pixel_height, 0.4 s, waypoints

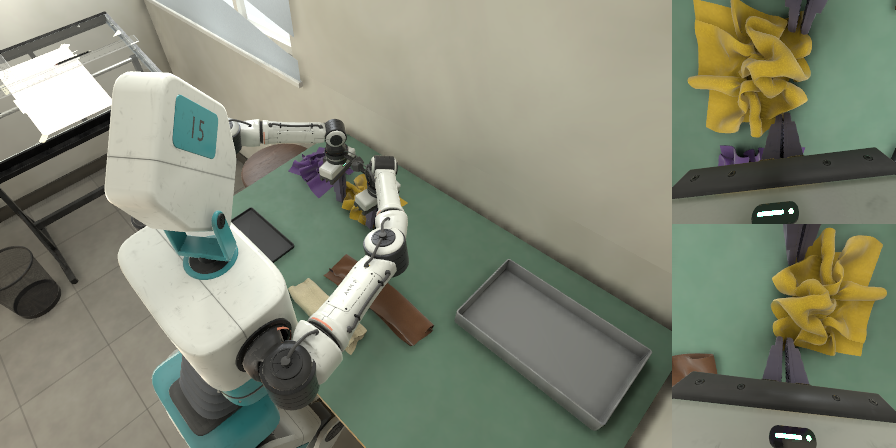R 34 1010 861, -12 98 13, 80 2 60, 6. L -59 1011 979, 0 100 0, -57 0 -82, 2. Base. Camera 1025, -6 76 65, 100 7 0

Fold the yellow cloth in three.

R371221023500500498497 L340195022502502499501 B500500500
